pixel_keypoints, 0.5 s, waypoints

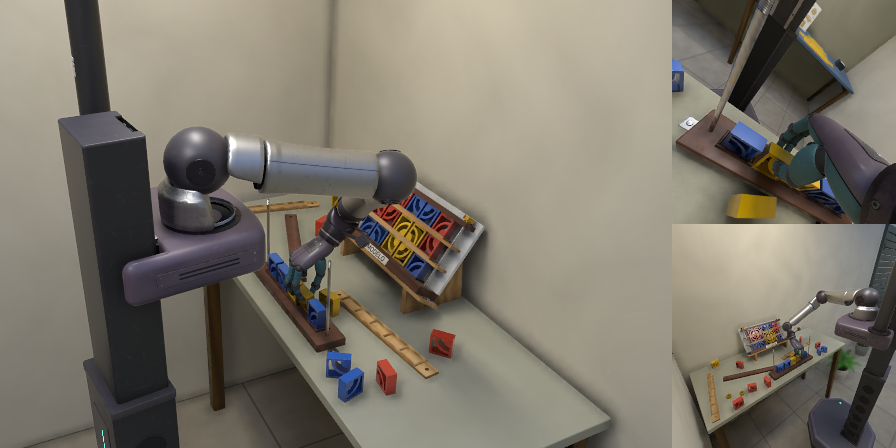R -73 164 1630, -10 89 44, -88 12 -46, 17, tips 15 32 124, 23 63 125, 6 64 125, -10 40 63, -21 39 57. Base. Camera 960, 4 -89 -45

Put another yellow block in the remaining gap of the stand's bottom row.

R473527496473591494465594498t500506498i500496499m500495499r500500495l501501496 B500500500
